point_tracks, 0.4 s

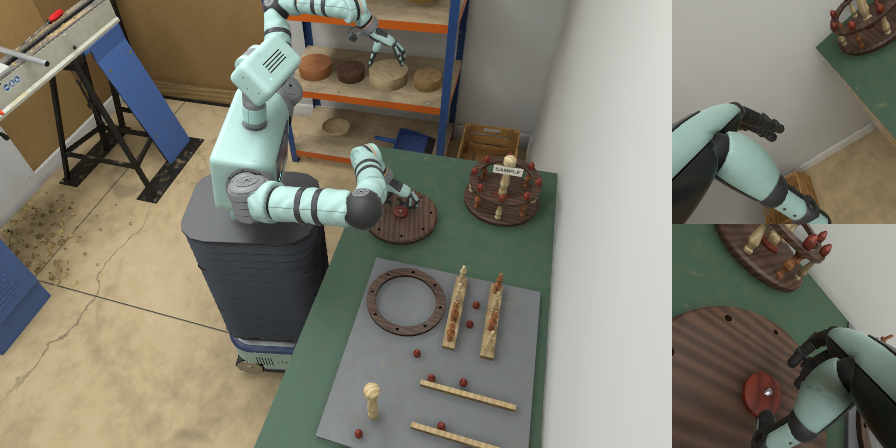R 192 -50 1474, 8 66 75, 93 22 -29, 34, tips 13 7 93, 13 71 94, 5 36 62. L 160 -515 1593, 8 66 75, -99 -2 13, 81, tips 13 10 103, 18 -89 104, 3 -90 105. Base. Camera 2014, -8 -66 -75
0: (400.6, 176.5, 1.385)
1: (391.1, 204.2, 1.482)
2: (408.9, 208.0, 1.466)
3: (0.013, 0.007, 0.093)
4: (0.013, 0.071, 0.094)
5: (0.005, 0.036, 0.062)
10: (385.0, 25.9, 1.504)
11: (369.4, 62.0, 1.600)
12: (401.1, 61.5, 1.587)
13: (0.013, 0.010, 0.103)
14: (0.018, -0.089, 0.104)
15: (0.003, -0.090, 0.105)
base: (0.000, 0.000, 0.000)

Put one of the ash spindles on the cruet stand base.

0: (401.0, 176.9, 1.384)
1: (391.5, 204.6, 1.482)
2: (409.3, 208.5, 1.466)
10: (385.2, 25.9, 1.504)
11: (369.5, 62.1, 1.600)
12: (401.2, 61.6, 1.587)
